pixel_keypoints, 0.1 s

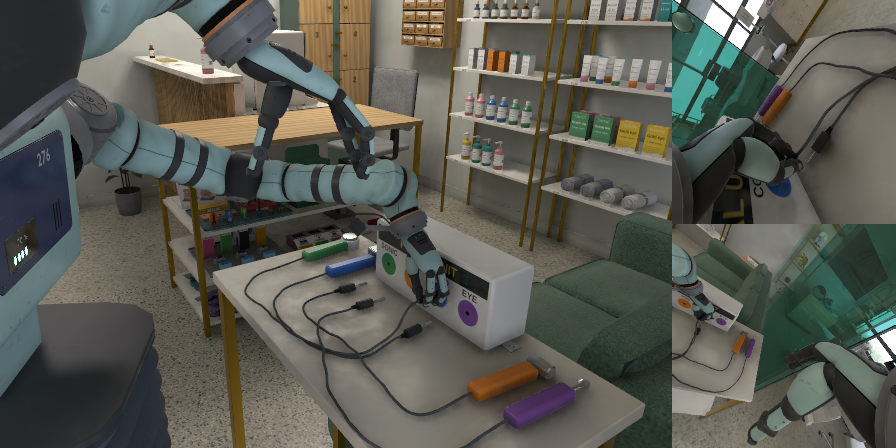R -26 -54 490, 0 93 38, 100 -3 8, 81, tips 13 -10 103, 18 89 104, 3 90 105. L 153 126 888, 11 89 44, -53 -32 79, 3, tips 19 -32 104, 19 -45 105, 4 -50 106. Camera 503, 0 -93 -38

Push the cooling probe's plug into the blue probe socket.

R473210504421415504527411504 L586516500585605498592612503t496476488i498514493m501511495
